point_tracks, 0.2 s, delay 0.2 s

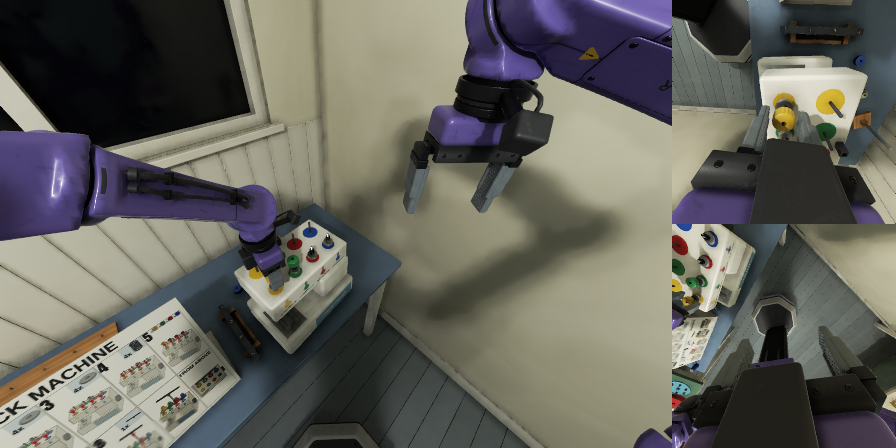R 160 -33 326, 0 73 68, 100 -2 2, 94. L -152 125 537, 0 73 68, -61 -54 58, 40. Base. Camera 1466, 0 -73 -68
0: (481.9, 112.1, 0.244)
1: (405.9, 200.9, 0.325)
2: (483.4, 199.5, 0.327)
10: (260.1, 241.7, 0.455)
11: (266.2, 267.1, 0.554)
12: (277.3, 284.2, 0.519)
base: (0.000, 0.000, 0.000)

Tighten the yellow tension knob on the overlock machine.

0: (481.2, 111.9, 0.244)
1: (405.4, 200.7, 0.325)
2: (482.9, 199.4, 0.327)
10: (259.6, 241.8, 0.455)
11: (269.3, 272.6, 0.543)
12: (273.0, 278.4, 0.531)
